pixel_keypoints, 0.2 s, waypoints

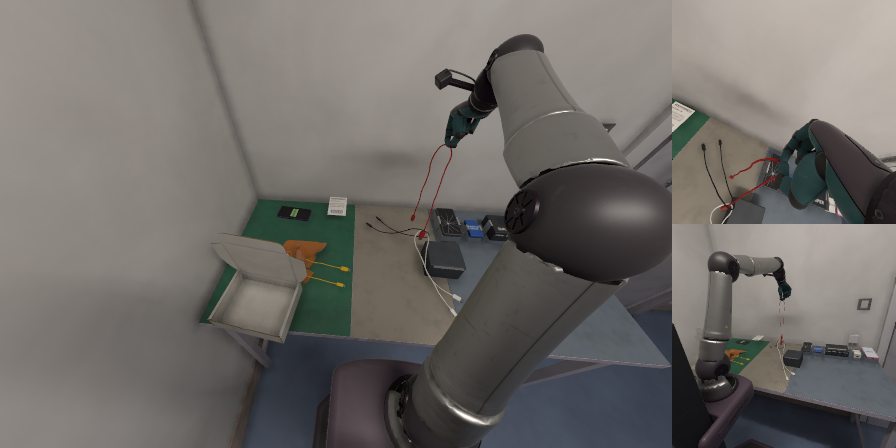R 306 -212 613, -4 71 71, 20 -69 70, 0, tips 17 38 107, 19 49 108, 7 45 63, -10 43 56, -22 42 51. Base. Camera 729, 0 -68 -73

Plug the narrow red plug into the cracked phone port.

R627316466607393471606388472t504526481i505478480m500499501r500500500l501499500 B500500500
